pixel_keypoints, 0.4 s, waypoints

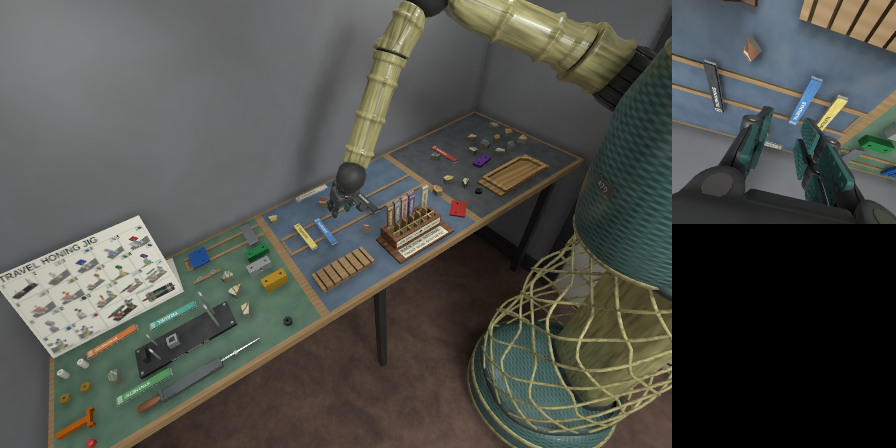R 10 -58 1181, -14 34 93, -85 45 -29, 38. Base. Camera 954, -11 -70 -71

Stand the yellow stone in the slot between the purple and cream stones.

R460458598472489568459500568 B500500500
